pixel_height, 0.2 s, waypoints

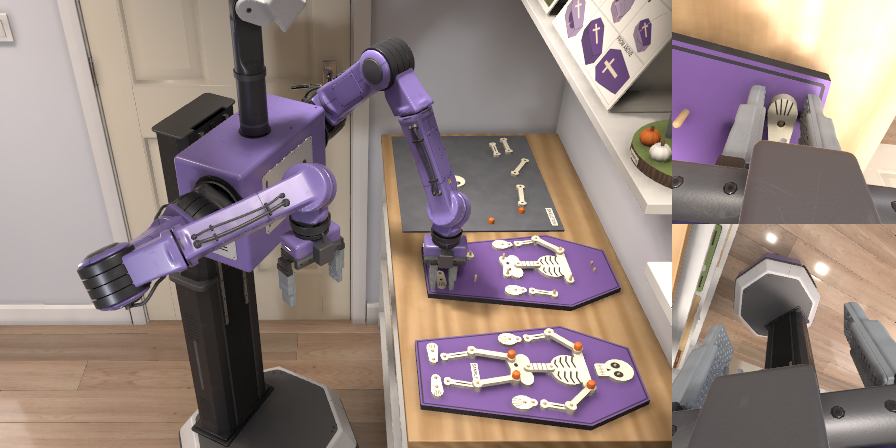R -51 860 996, 0 100 0, -78 0 -63, 94. L 235 1120 1303, 0 100 0, -100 0 7, 31. Base. Camera 1146, -1 59 81, 100 1 0

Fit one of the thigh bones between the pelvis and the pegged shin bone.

R312284286 L441280029500500500506 B500500500
